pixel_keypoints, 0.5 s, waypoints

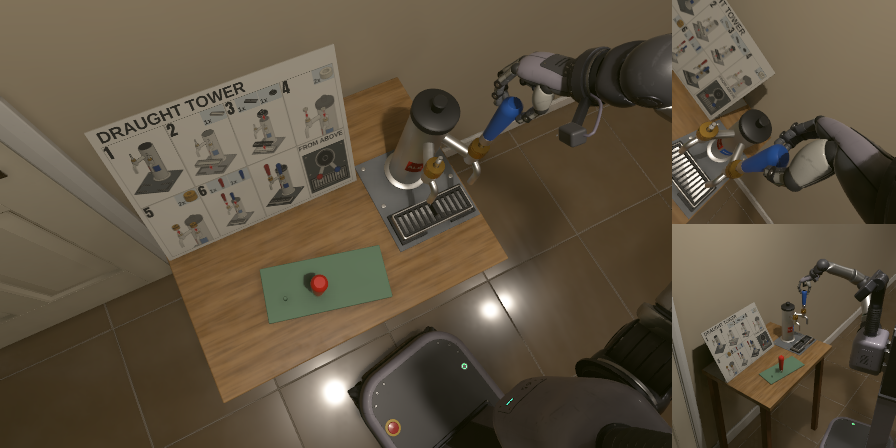R 254 -169 626, -6 32 95, -57 -79 23, 25, tips 11 20 104, 20 58 105, 6 58 105, -9 36 47. Base. Camera 1668, 7 -31 -95

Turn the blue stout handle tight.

R718239499671338500675311499t499500500i500500501m500499500r500500500 B500500500
